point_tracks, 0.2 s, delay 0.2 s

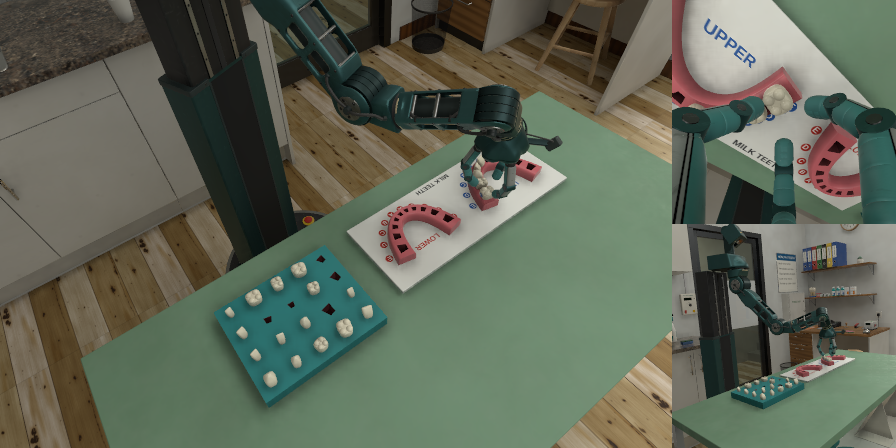R 324 -89 922, 7 61 79, -68 61 -41, 41, tips 0 -28 153, 25 15 153, -25 15 153. Base. Camera 776, -7 -62 -78
0: (502.0, 137.5, 0.827)
1: (496.5, 172.8, 0.934)
2: (480.8, 189.3, 0.909)
3: (0.000, -0.028, 0.153)
4: (0.025, 0.015, 0.153)
5: (-0.025, 0.015, 0.153)
base: (0.000, 0.000, 0.000)

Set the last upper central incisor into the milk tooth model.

0: (487.1, 160.2, 0.772)
1: (479.2, 196.3, 0.878)
2: (465.4, 209.7, 0.859)
3: (0.000, -0.022, 0.152)
4: (0.019, 0.011, 0.153)
5: (-0.019, 0.011, 0.152)
